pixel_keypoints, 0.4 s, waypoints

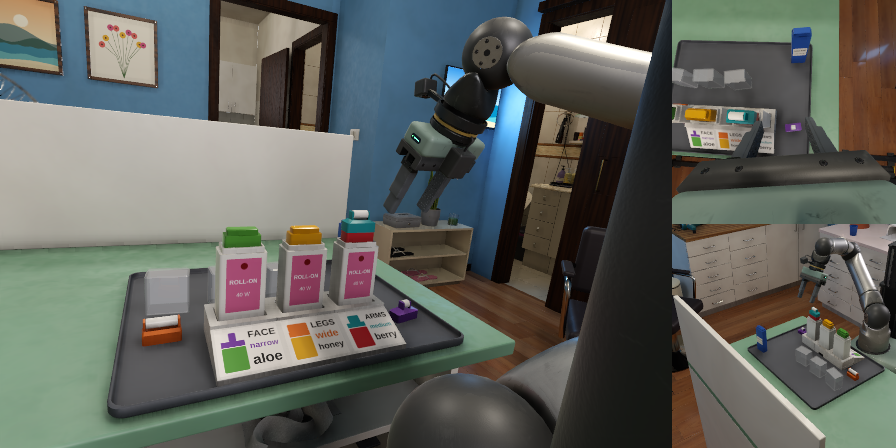R 111 -32 554, -34 74 57, 83 -5 56, 60. Base. Camera 277, 9 -97 -22

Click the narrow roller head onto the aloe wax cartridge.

R610519577553605567587593565 B500500500
